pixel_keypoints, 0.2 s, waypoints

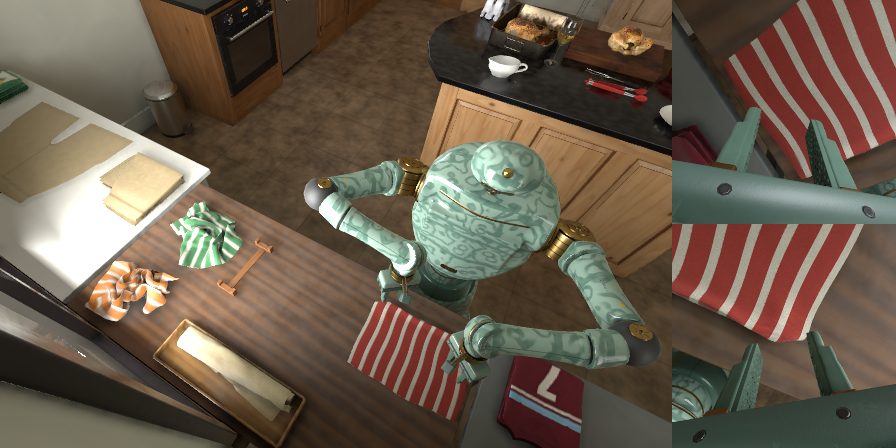R 171 221 1070, -9 67 74, -97 10 -21, 42. L 322 392 944, -8 67 74, -31 -72 62, 43. Base. Camera 1920, 2 -58 -81

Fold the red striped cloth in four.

R572582494573611494553612499 L621696496600705497614738500 B500500500
